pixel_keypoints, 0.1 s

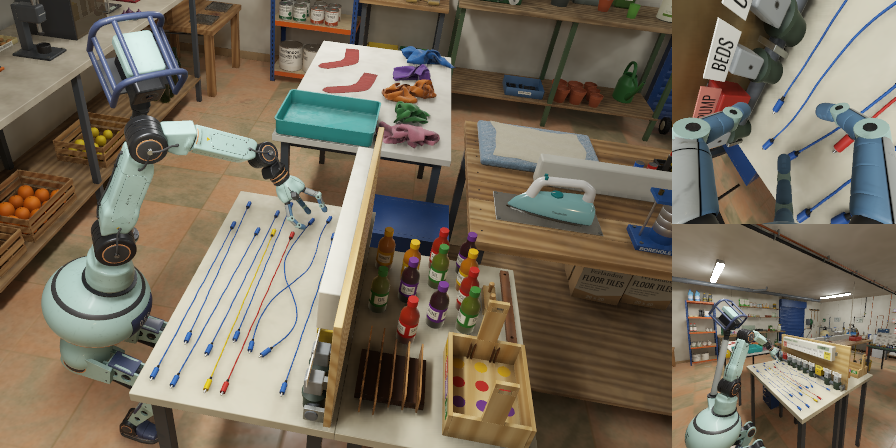R -81 -29 1809, 57 72 40, -81 39 45, 83, tips 0 -51 147, 42 24 147, -42 24 147. Base. Camera 1165, 8 -80 -60

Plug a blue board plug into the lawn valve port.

R452444500484478504465491497t500506499i493496499m507496499 B500500500
